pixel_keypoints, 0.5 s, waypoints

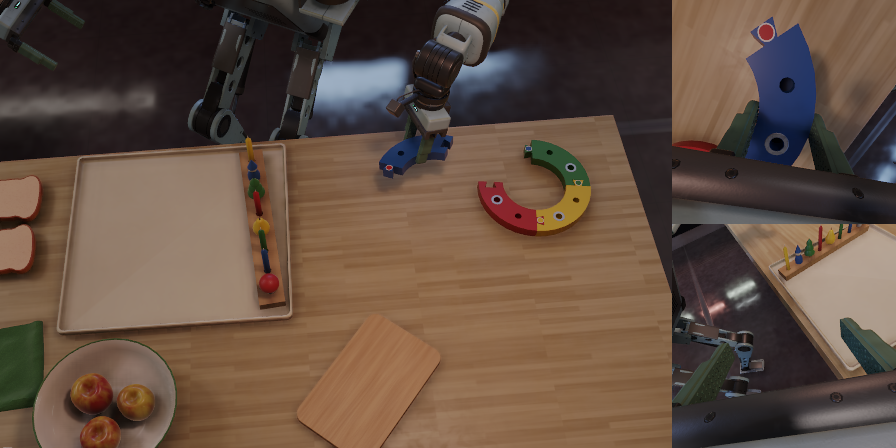R -542 -361 1692, 80 50 32, -29 80 -52, 110. L 160 -154 1706, -14 67 73, -35 -72 60, 50. Base. Camera 1464, -2 -54 -84

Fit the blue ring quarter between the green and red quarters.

R174177500 L665307527645368520666390526 B500500500
